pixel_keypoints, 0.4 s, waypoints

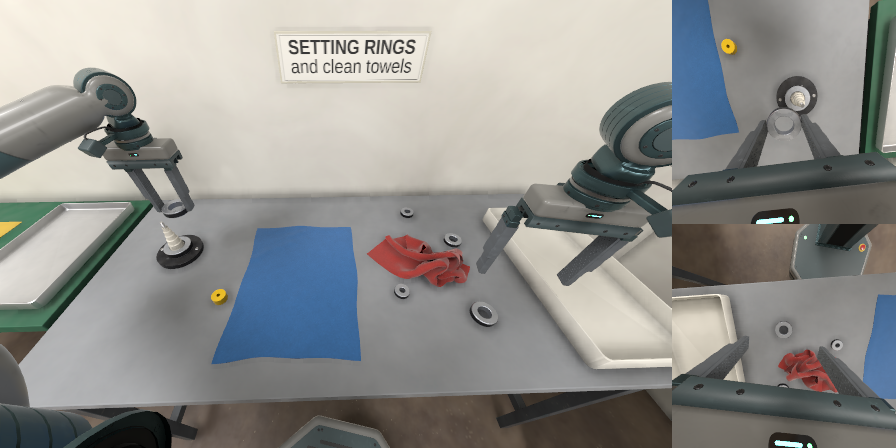R 340 84 427, 0 73 68, -98 -13 14, 128. L -411 -47 600, 0 73 69, -100 4 -3, 63. Base. Camera 1353, 0 -73 -68

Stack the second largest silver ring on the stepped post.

R730495500 L290418473304483476334481476 B500500500
